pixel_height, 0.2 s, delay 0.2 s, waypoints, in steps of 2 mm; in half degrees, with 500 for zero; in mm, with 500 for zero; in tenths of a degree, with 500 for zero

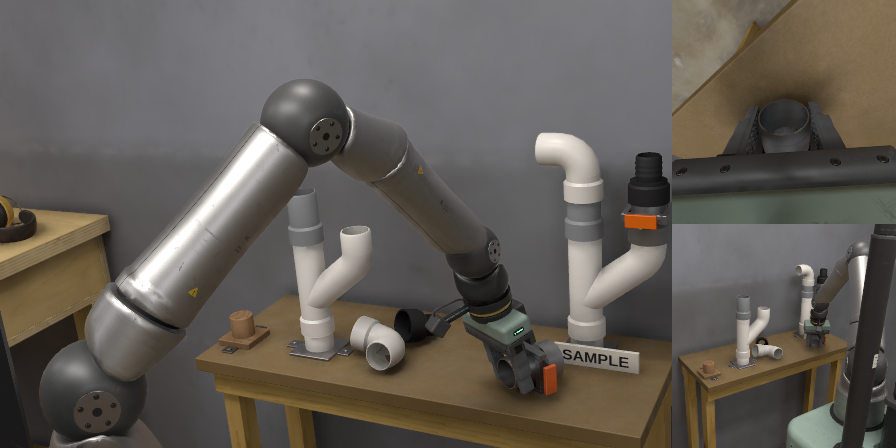R 197 648 1203, 23 97 11, -45 0 89, 49. Base. Camera 1431, -3 30 95, 99 11 0

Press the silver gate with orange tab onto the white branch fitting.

R511371395501501501490 B500500500
